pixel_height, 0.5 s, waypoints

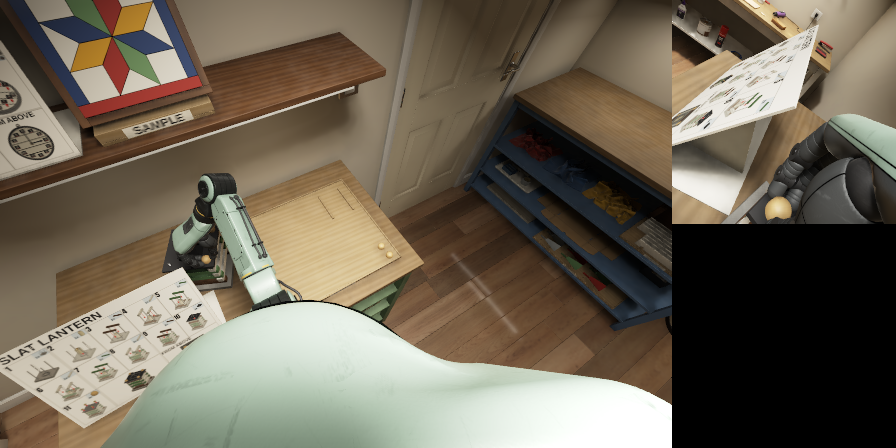R -385 746 375, 1 100 0, -90 1 -43, 17, tips 19 39 149, 31 74 150, 8 75 150, -13 48 79. Base. Camera 936, 0 83 55, 100 0 0

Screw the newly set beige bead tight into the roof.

R205257189500595500483t502513497i499493498m500492498r500500494 B500500500
